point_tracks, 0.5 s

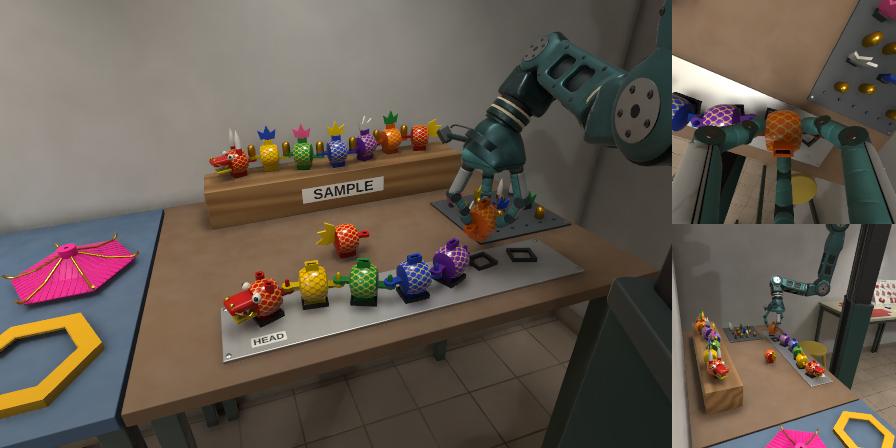R 254 -19 660, 8 84 53, 98 -17 13, 44, tips 0 -32 152, 27 15 152, -25 15 152. Base. Camera 1187, -5 -88 -47
0: (493.4, 145.1, 0.597)
1: (466.0, 215.1, 0.656)
2: (501.1, 208.8, 0.665)
3: (0.000, -0.032, 0.152)
4: (0.027, 0.015, 0.152)
5: (-0.025, 0.015, 0.152)
base: (0.000, 0.000, 0.000)

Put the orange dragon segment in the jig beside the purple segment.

0: (496.3, 156.4, 0.595)
1: (470.6, 224.9, 0.654)
2: (500.9, 224.8, 0.649)
3: (0.000, -0.022, 0.149)
4: (0.018, 0.004, 0.148)
5: (-0.019, 0.008, 0.150)
